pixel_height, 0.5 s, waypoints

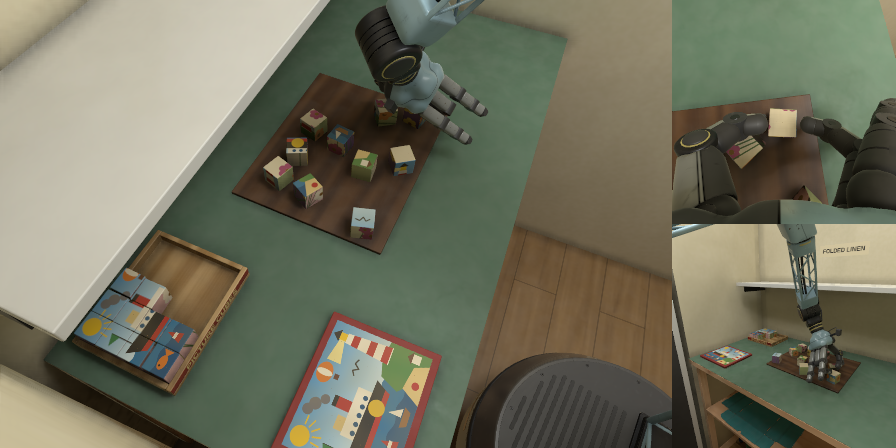R 179 678 732, 35 82 45, 81 -2 -59, 40, tips 0 -32 157, 30 122 160, 0 31 160, -30 123 159. Camera 738, 1 84 54, 100 -1 0

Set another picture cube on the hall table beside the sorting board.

R417105047500500500489t500506500i500503497m500493500r500503498
